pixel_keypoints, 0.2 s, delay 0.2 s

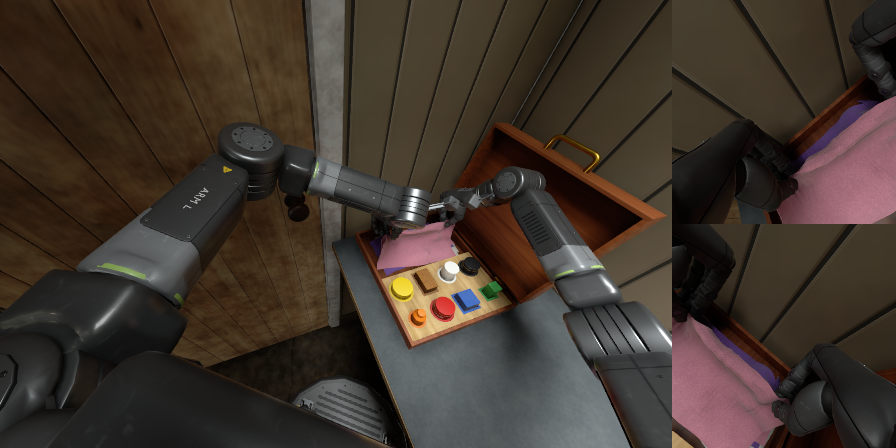R 319 -9 702, -3 71 71, -46 -64 62, 0, tips 14 34 123, 19 46 124, 4 45 124, -13 47 121, -28 49 109. L 160 24 679, 8 68 73, 15 72 -68, 0, tips 15 -32 124, 21 -45 124, 3 -46 125, -13 -47 121, -28 -49 110. Base. Head 18 48. Camera 1433, 0 -66 -75

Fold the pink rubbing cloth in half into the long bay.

R613446547601496540598490539t503520493i500490496m501496497r500500500l500500500 L555467539553517532550509532t503477492i499510495m502505497r500500500l500500500 B500500500
